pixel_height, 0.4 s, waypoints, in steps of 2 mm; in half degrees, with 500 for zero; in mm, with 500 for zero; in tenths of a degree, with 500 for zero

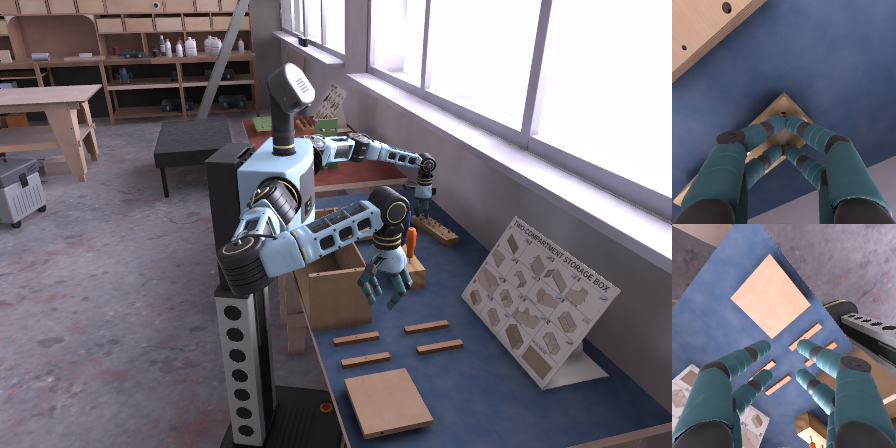R 104 616 914, 0 100 1, -89 0 47, 26, tips 18 -21 130, 19 21 131, -19 21 131, -19 -21 131. L 353 838 1850, 1 100 0, 34 0 94, 0, tips 19 8 130, 19 -6 130, -19 -10 131, -19 9 130. Base. Camera 1735, 0 43 90, 100 1 0

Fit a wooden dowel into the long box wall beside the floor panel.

R383296559500500500501i500500500m500500500r500500500 L421213449500500500515t500509501i500490501m500494501r500508501 B500500500
